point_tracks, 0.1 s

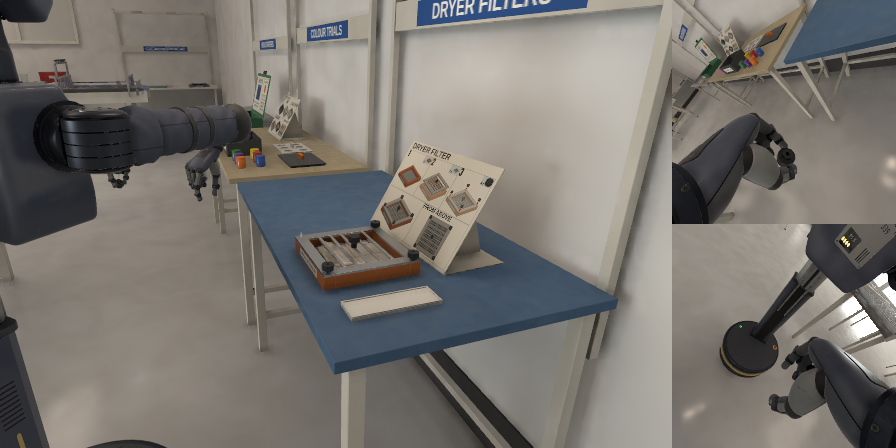R -379 -88 1309, -1 93 36, -51 30 -80, 27, tips 14 17 124, 15 76 125, 6 43 74, -10 41 65, -22 39 60. L -714 -139 1470, 0 93 36, -34 33 -88, 14, tips 15 -27 124, 15 -67 125, 7 -44 67, -10 -41 60, -21 -40 54. Base. Camera 1388, 0 -93 -36
0: (202.0, 152.8, 1.267)
1: (212.1, 191.2, 1.328)
2: (200.1, 195.2, 1.290)
3: (0.014, 0.017, 0.124)
4: (0.015, 0.076, 0.125)
5: (0.006, 0.043, 0.074)
6: (-0.010, 0.041, 0.065)
7: (-0.022, 0.039, 0.060)
10: (112.3, 144.8, 1.427)
11: (114.7, 182.3, 1.455)
12: (122.6, 179.8, 1.485)
13: (0.015, -0.027, 0.124)
14: (0.015, -0.067, 0.125)
15: (0.007, -0.044, 0.067)
16: (-0.010, -0.041, 0.060)
17: (-0.021, -0.040, 0.054)
base: (0.000, 0.000, 0.000)

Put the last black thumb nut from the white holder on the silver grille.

0: (202.0, 152.8, 1.266)
1: (212.0, 191.2, 1.328)
2: (200.0, 195.3, 1.290)
7: (-0.021, 0.039, 0.060)
10: (112.4, 144.6, 1.426)
11: (116.5, 181.6, 1.460)
12: (121.1, 180.1, 1.477)
13: (0.015, -0.031, 0.123)
14: (0.015, -0.063, 0.124)
15: (0.007, -0.044, 0.068)
base: (0.000, 0.000, -0.126)
